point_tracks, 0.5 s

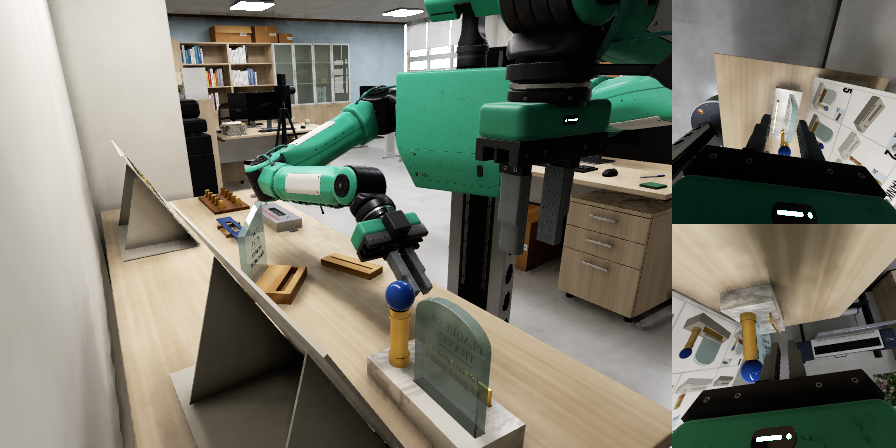R 123 93 639, 39 76 -52, 89 -17 42, 12. L 183 10 401, 3 95 31, -89 17 -42, 40. Camera 411, -4 -95 -31
0: (381.3, 224.1, 0.701)
1: (408.4, 287.8, 0.633)
2: (425.7, 282.8, 0.646)
10: (546.1, 101.1, 0.364)
11: (507.3, 239.6, 0.389)
12: (551.9, 228.3, 0.414)

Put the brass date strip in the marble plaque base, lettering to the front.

0: (383.9, 195.5, 0.727)
1: (396.9, 257.0, 0.648)
2: (438.7, 246.9, 0.682)
10: (545.8, 101.0, 0.364)
11: (507.1, 239.5, 0.389)
12: (551.7, 228.2, 0.414)
